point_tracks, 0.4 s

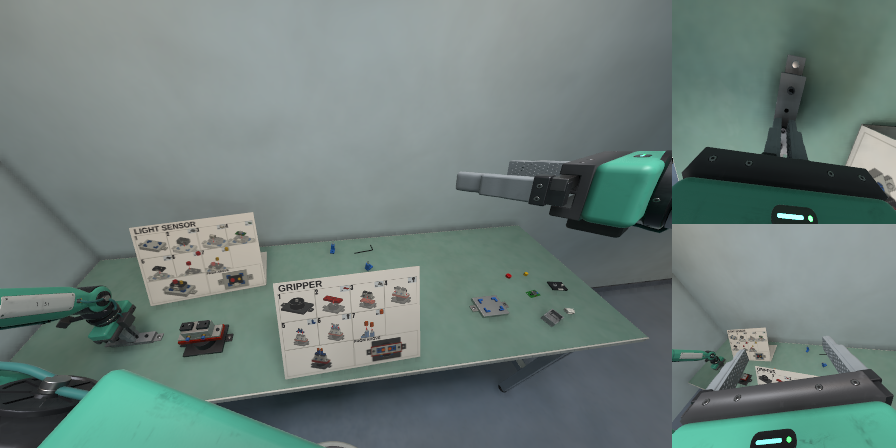R 202 -62 281, -51 -27 82, 86 -24 46, 110. L -664 365 730, 0 78 63, -12 -63 77, 9. Base. Head 15 40. Camera 1638, 0 -77 -64
0: (656.7, 186.1, 0.183)
1: (465.0, 181.5, 0.251)
2: (520.3, 167.0, 0.311)
10: (107.6, 316.0, 0.655)
11: (133.8, 330.5, 0.741)
12: (128.7, 339.4, 0.719)
base: (0.000, 0.000, 0.000)
head: (0.267, 0.690)

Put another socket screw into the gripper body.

0: (655.6, 186.1, 0.183)
1: (464.5, 181.4, 0.252)
2: (519.9, 167.0, 0.311)
10: (102.7, 311.7, 0.640)
11: (129.2, 328.3, 0.724)
12: (125.5, 334.6, 0.708)
